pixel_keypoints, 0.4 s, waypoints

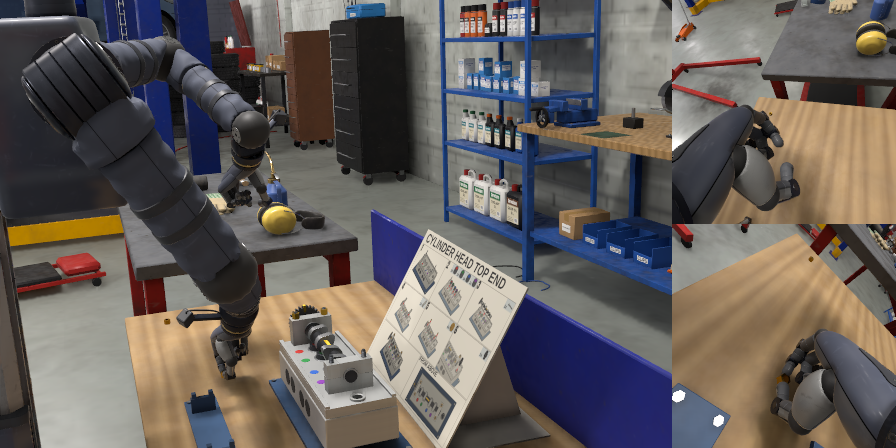R -218 306 1592, 5 97 23, -39 -19 90, 2, tips 18 34 106, 18 58 108, 6 43 70, -10 40 62, -21 39 56. L -170 -34 1707, 35 82 46, 78 2 -63, 12, tips 17 -28 106, 17 -66 108, 6 -44 74, -10 -40 66, -21 -39 59. Base. Camera 1452, -5 -97 -23

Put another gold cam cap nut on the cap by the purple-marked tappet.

R390595478398683481394679477t500506498i502492496m500500496r500500496l500501497 L398404500427475499414475501t500501500i500499500m500500500r500500500l500500499 B500500500
